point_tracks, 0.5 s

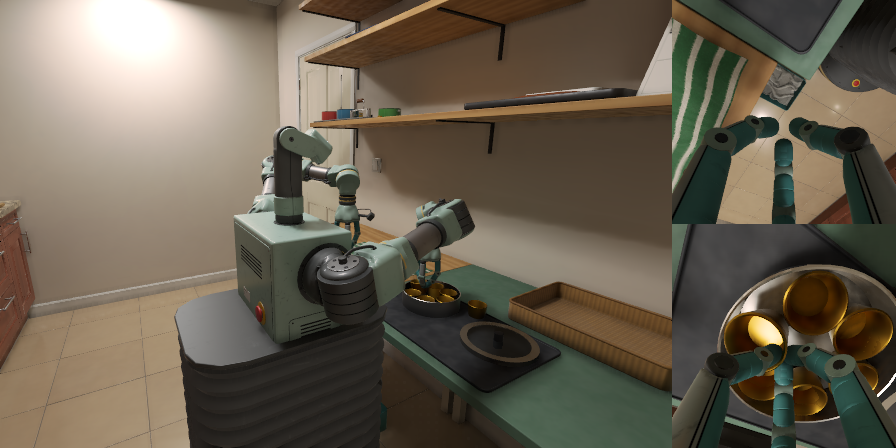R 303 202 1184, -1 97 24, 50 21 -84, 1, tips 0 -10 146, 7 4 146, -7 4 146. L 38 76 1231, 0 97 23, 2 23 -97, 12, tips 0 14 147, 12 -7 147, -12 -7 147. Base. Camera 546, 1 -97 -24
0: (426.2, 248.7, 1.156)
1: (421.6, 281.3, 1.193)
2: (426.0, 283.4, 1.175)
3: (0.000, -0.010, 0.146)
4: (0.007, 0.004, 0.146)
5: (-0.007, 0.004, 0.146)
10: (346.2, 211.3, 1.203)
11: (346.1, 245.9, 1.215)
12: (345.6, 243.2, 1.247)
13: (0.000, 0.014, 0.147)
14: (0.012, -0.007, 0.147)
15: (-0.012, -0.007, 0.147)
base: (0.000, 0.000, 0.000)

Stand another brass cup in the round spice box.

0: (425.3, 254.2, 1.162)
1: (420.9, 286.5, 1.198)
2: (425.1, 288.6, 1.181)
3: (0.001, 0.001, 0.141)
4: (-0.001, -0.005, 0.140)
5: (-0.004, -0.001, 0.144)
10: (346.2, 211.3, 1.203)
11: (346.1, 245.8, 1.215)
12: (345.6, 243.2, 1.246)
